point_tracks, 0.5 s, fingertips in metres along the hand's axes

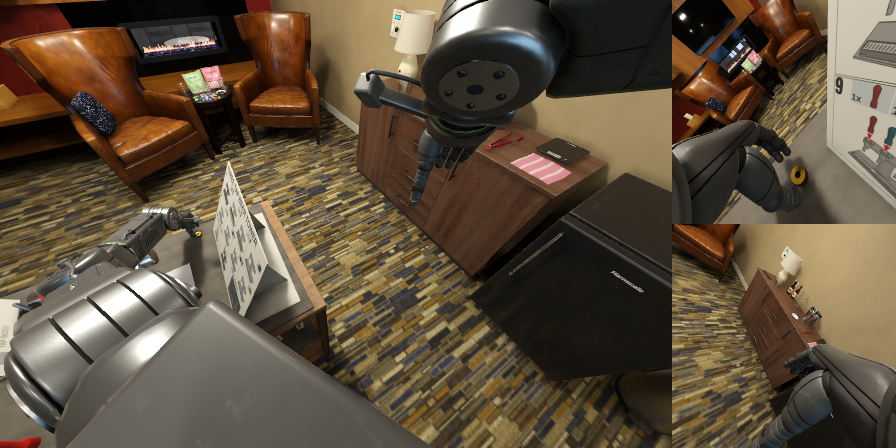R 129 -67 323, 0 64 77, 49 -67 56, 81, tips 13 -10 103, 18 89 104, 3 90 105, -11 90 102, -24 88 86. L -524 24 831, 0 64 77, 38 71 -59, 40, tips 13 -13 104, 20 -66 106, 5 -66 105, -9 -34 55, -18 -33 50. Base. Camera 695, 0 -64 -77
0: (460.4, 83.1, 0.231)
1: (414.3, 197.3, 0.295)
2: (433.3, 158.7, 0.351)
3 thumb: (0.013, -0.010, 0.103)
4 index: (0.018, 0.089, 0.104)
5 middle: (0.003, 0.090, 0.105)
6 ring: (-0.011, 0.090, 0.102)
7 little: (-0.024, 0.088, 0.086)
10: (176.2, 206.9, 0.738)
11: (193.8, 235.5, 0.813)
12: (193.7, 223.6, 0.848)
13 thumb: (0.013, -0.013, 0.104)
14 index: (0.020, -0.066, 0.106)
15 middle: (0.005, -0.066, 0.105)
16 ring: (-0.009, -0.034, 0.055)
17 little: (-0.018, -0.033, 0.050)
base: (0.000, 0.000, 0.000)

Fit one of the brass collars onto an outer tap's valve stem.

0: (460.5, 83.1, 0.231)
1: (414.3, 197.4, 0.295)
2: (433.3, 158.8, 0.351)
10: (179.3, 211.1, 0.754)
11: (196.4, 238.7, 0.828)
12: (196.1, 227.0, 0.864)
14 index: (0.020, -0.066, 0.105)
15 middle: (0.005, -0.066, 0.106)
17 little: (-0.018, -0.033, 0.049)
base: (0.000, 0.000, -0.001)
